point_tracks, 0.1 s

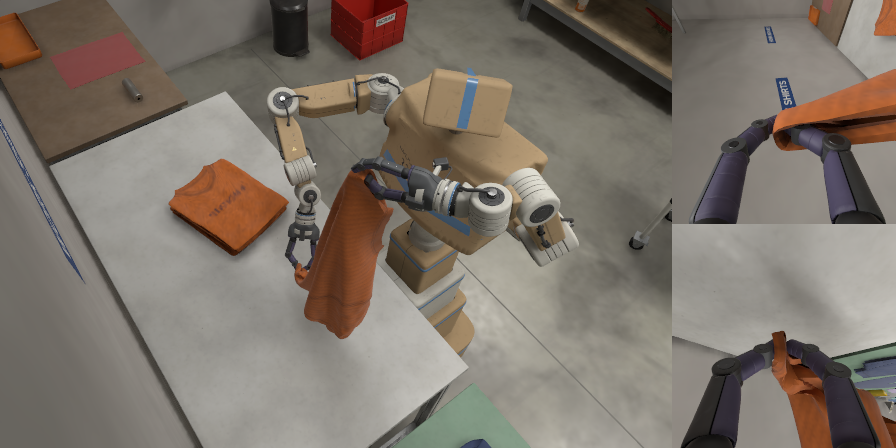R -105 131 1606, -10 94 34, 99 13 -7, 0, tips 0 -9 146, 0 9 147. L 44 -92 960, -88 -29 38, 12 64 76, 0, tips 0 4 145, 0 -7 148. Base. Camera 1558, 3 -58 -82
0: (303.1, 229.5, 1.566)
1: (296.5, 266.3, 1.607)
2: (303.2, 267.2, 1.606)
3: (0.000, -0.009, 0.146)
4: (0.000, 0.009, 0.147)
10: (422.2, 189.8, 0.914)
11: (359.9, 175.7, 0.967)
12: (359.0, 167.7, 0.952)
13: (0.000, 0.004, 0.145)
14: (0.000, -0.007, 0.148)
base: (0.000, 0.000, 0.000)

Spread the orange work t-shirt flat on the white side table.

0: (303.1, 229.4, 1.566)
1: (287.8, 265.1, 1.609)
2: (312.0, 268.4, 1.604)
3: (0.000, -0.038, 0.146)
4: (0.000, 0.037, 0.146)
10: (422.2, 189.7, 0.914)
11: (359.9, 175.6, 0.967)
12: (359.0, 167.6, 0.952)
13: (0.000, -0.027, 0.123)
14: (0.000, 0.040, 0.108)
